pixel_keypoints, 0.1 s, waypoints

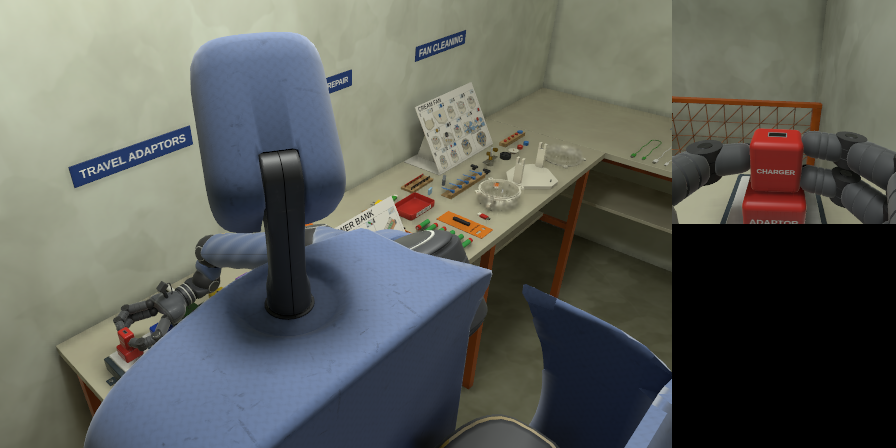R -541 292 1474, -68 51 -52, -72 -34 60, 35, tips 0 -35 159, 15 22 159, -15 22 159. Base. Camera 1134, -1 -84 -54

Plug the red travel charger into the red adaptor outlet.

R329628500295678499283661502t500498505i500503500m500503500 B500501500
